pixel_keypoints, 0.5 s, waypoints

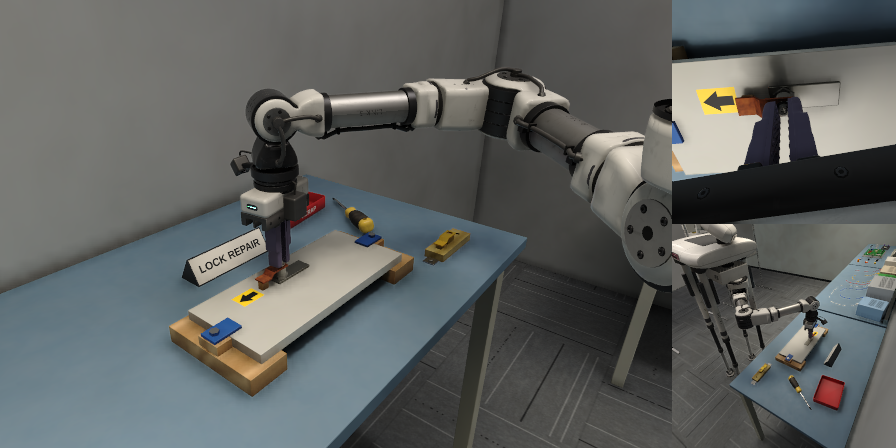R -90 51 761, -1 90 44, 50 -37 78, 9. Base. Camera 459, 1 -90 -43

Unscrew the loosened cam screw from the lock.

R439442499441558488443537510 B500500500
